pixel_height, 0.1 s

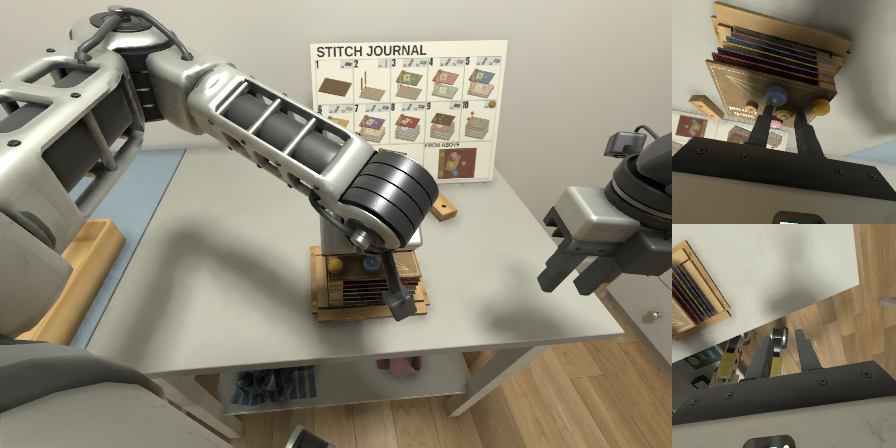R 271 292 190, 0 100 0, 99 0 -10, 31. L 35 336 279, -4 87 50, -100 0 -7, 31. Base. Head 25 46. Camera 439, 0 72 70, 100 0 0

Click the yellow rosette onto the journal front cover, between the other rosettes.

R567280147 L358244106500500500506 B500500500
